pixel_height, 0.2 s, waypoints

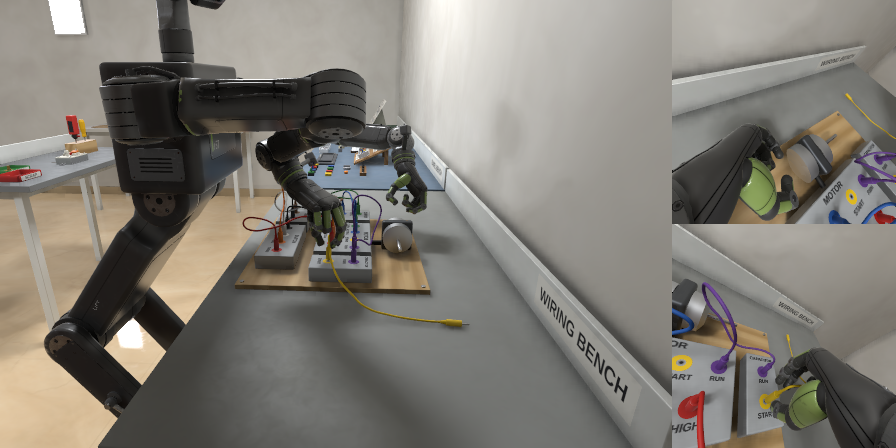R -19 324 821, 11 99 -12, 82 -16 -56, 22, tips 15 28 124, 24 65 125, 7 65 126, -10 40 66, -21 39 59. L 168 323 1038, -54 66 -52, -84 -38 38, 14, tips 17 -27 107, 17 -68 108, 6 -44 74, -10 -40 66, -21 -39 60. Base. Camera 407, 0 33 94, 100 0 0

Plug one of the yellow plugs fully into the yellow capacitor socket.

R326239084500500500501t500500500i500500500m500501500r500500500l500500500 L399209084500500500501t500500500i500500500m500500500l501500500 B500500500
